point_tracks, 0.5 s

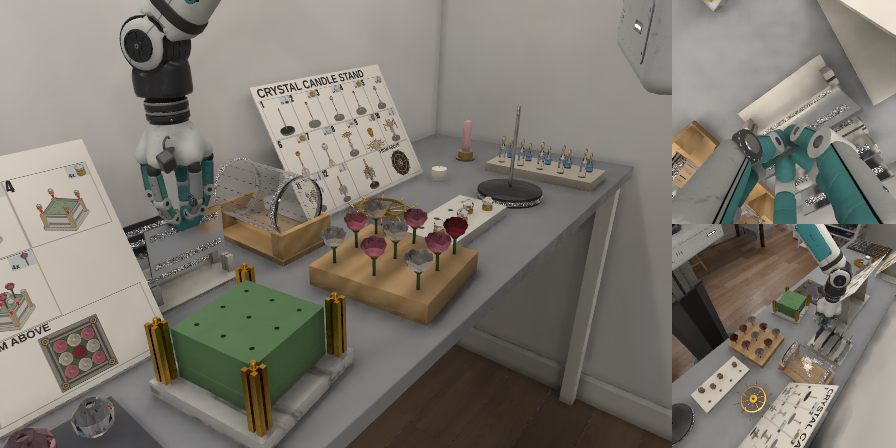R -229 -10 773, 3 91 41, -74 -26 62, 7, tips 0 -7 147, 11 -3 149, 8 12 147, -7 12 147, -11 -3 149. Base. Camera 431, -3 -91 -41
0: (171.6, 139.4, 0.724)
1: (189.6, 218.6, 0.765)
2: (179.5, 214.2, 0.782)
3: (0.000, -0.007, 0.147)
4: (0.011, -0.003, 0.149)
5: (0.008, 0.012, 0.147)
6: (-0.007, 0.012, 0.147)
7: (-0.011, -0.003, 0.149)
base: (0.000, 0.000, 0.000)

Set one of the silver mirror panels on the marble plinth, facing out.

0: (168.0, 120.8, 0.713)
1: (185.2, 201.7, 0.756)
2: (177.8, 198.7, 0.769)
3: (0.000, -0.002, 0.145)
4: (0.004, 0.000, 0.144)
5: (0.004, 0.006, 0.144)
6: (-0.004, 0.006, 0.144)
7: (-0.003, 0.000, 0.144)
